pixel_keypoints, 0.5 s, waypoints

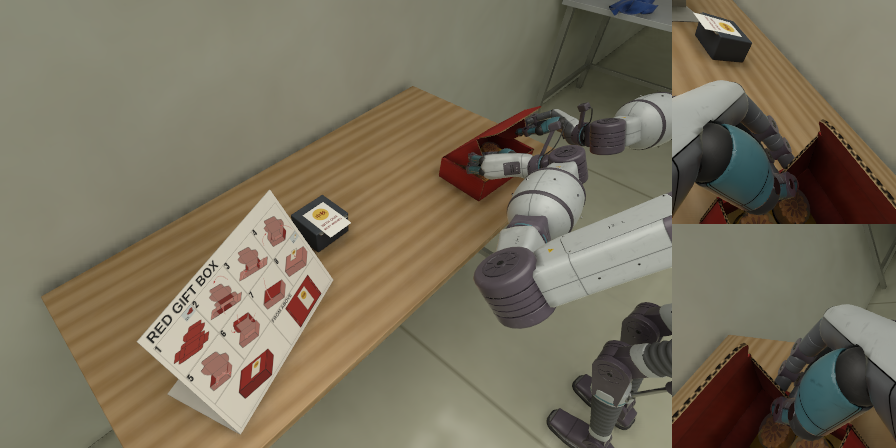R 576 -291 1339, -80 12 58, 40 -61 68, 3, tips 22 50 151, 30 76 154, 5 72 155. L 416 -192 1250, -17 -29 94, 96 -27 9, 2, tips 23 -50 152, 30 -74 155, 6 -69 153. Base. Camera 1697, -4 -69 -72

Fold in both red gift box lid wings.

R727353506685367511686363506t502517494i500485496m501492496 L664419505642408504638410504t502481493i499517494m500505498 B500500500
